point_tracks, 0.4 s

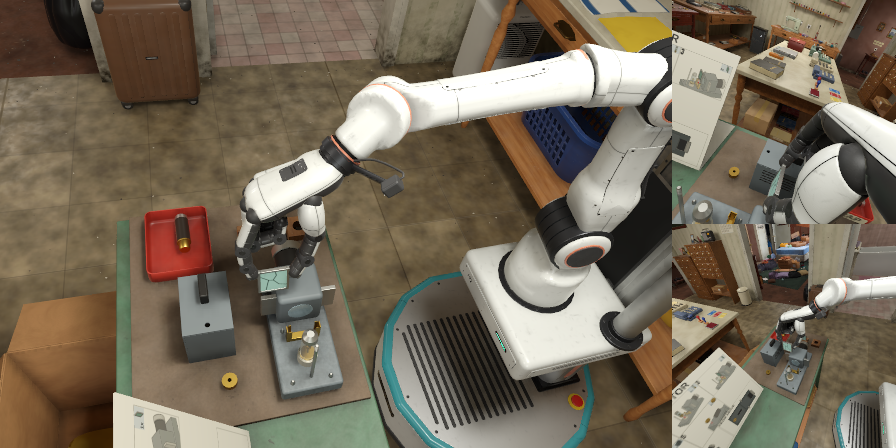R -97 69 819, -16 83 54, -95 1 -31, 27, tips 21 33 176, 21 99 178, 9 62 90, -14 59 80, -31 59 72. Base. Camera 893, 11 -61 -78
0: (281.2, 202.2, 0.755)
1: (287.6, 267.0, 0.826)
2: (257.8, 268.1, 0.812)
3: (0.021, 0.033, 0.176)
4: (0.021, 0.099, 0.178)
5: (0.009, 0.062, 0.090)
6: (-0.014, 0.059, 0.080)
7: (-0.031, 0.059, 0.072)
base: (0.000, 0.000, 0.000)

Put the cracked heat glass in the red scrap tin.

0: (222.6, 164.7, 0.792)
1: (230.9, 234.4, 0.850)
2: (210.6, 234.9, 0.841)
3: (0.022, 0.043, 0.174)
4: (0.023, 0.090, 0.176)
5: (0.009, 0.063, 0.089)
6: (-0.014, 0.060, 0.079)
7: (-0.030, 0.059, 0.072)
